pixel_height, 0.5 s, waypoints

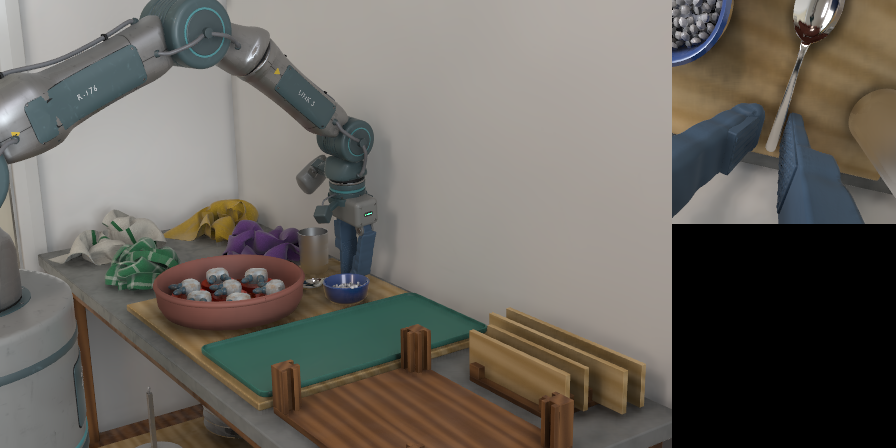R 6 594 1779, 1 99 11, -57 -8 82, 18. Base. Camera 622, -1 28 96, 100 4 0

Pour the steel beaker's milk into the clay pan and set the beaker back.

R340224109499508492498 B500500500
